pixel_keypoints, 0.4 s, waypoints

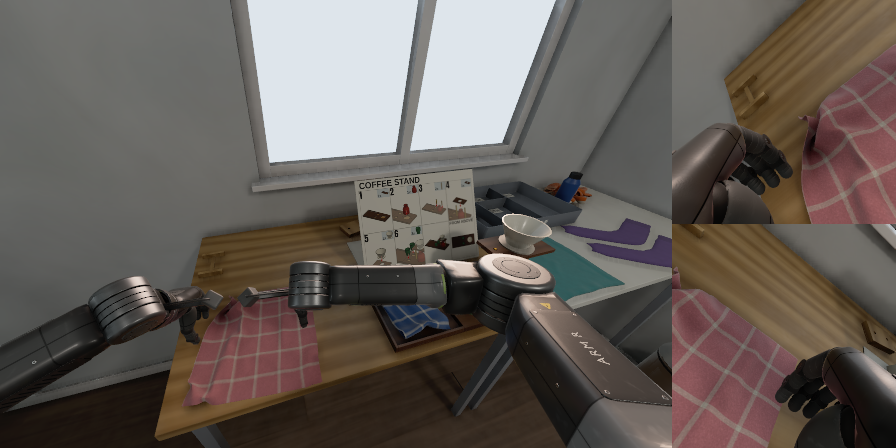R -79 206 589, -1 83 55, -20 -55 81, 44, tips 15 17 124, 21 76 126, 4 76 125, -12 77 122, -28 79 109. L -300 223 548, -2 83 55, 20 55 -81, 45, tips 15 -17 124, 21 -77 125, 4 -77 125, -13 -77 122, -27 -79 109. Base. Camera 1351, 1 -83 -55

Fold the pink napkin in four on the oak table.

R464588558468654559467624545t500501500i500500500m500499500r500500500l500500500 L358610566370679566375645551t500496500i500502501m500501500r500500500l500501500 B500500500
